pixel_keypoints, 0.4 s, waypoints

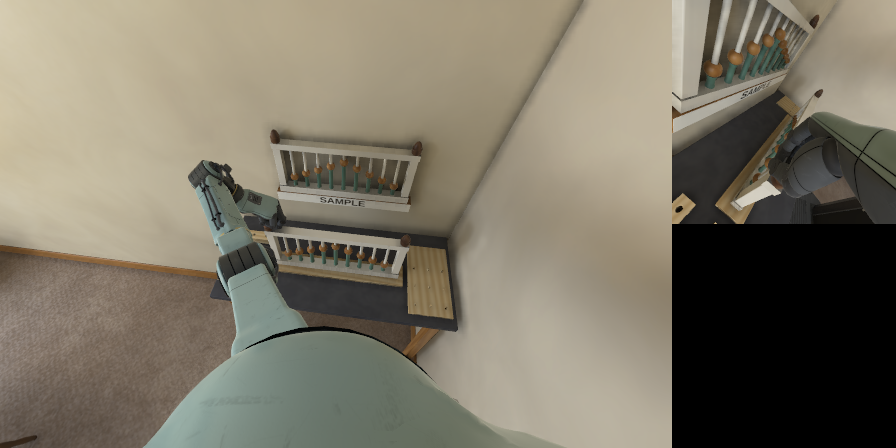R -224 -3 941, 0 60 80, 100 1 -1, 0, tips 37 55 142, 31 71 149, 8 74 149, -14 50 72. Base. Head -9 53. Camera 1802, 0 -61 -80

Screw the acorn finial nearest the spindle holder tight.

R424464496423499496441499496t479466507i501511501m501510500r500498507 B500500501 E500500
